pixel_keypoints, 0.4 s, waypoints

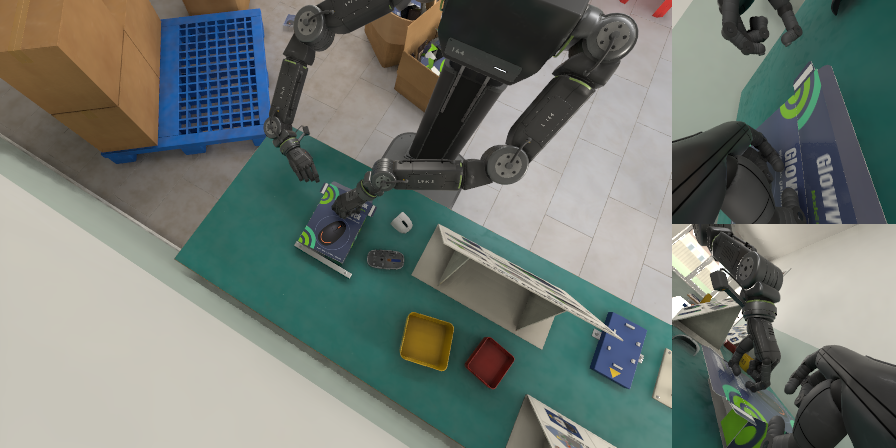R -64 -132 1003, 39 78 49, 38 35 -86, 15, tips 14 20 90, 14 59 91, 6 37 62, -8 34 55, -18 32 50. L 35 -31 1008, 2 61 79, 100 -4 1, 10, tips 14 -24 90, 14 -56 91, 6 -37 61, -8 -34 54, -18 -33 49. Base. Camera 1776, -1 -30 -95

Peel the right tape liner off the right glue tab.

R467385518479435519483441511t500500500i500500500m500500500r500500500l501500499 L510446509516484508503486508t500503501i499498501m500500501r500500501l500500500 B500500500
